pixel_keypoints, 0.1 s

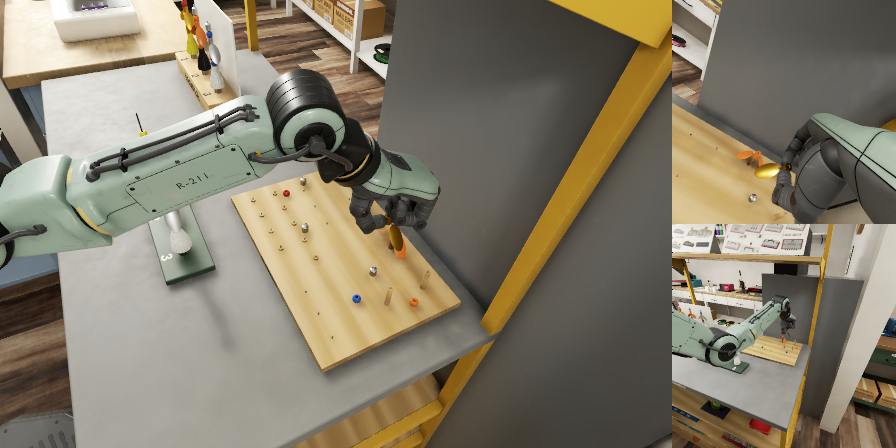R 79 2 626, 1 68 73, 93 -28 25, 0, tips 22 42 128, 25 67 130, 8 53 77, -13 50 68. Base. Camera 570, 6 -70 -72

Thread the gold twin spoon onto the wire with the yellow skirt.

R527374508515476505530470508t501505498i501495497m500500499r500501499 B500500500
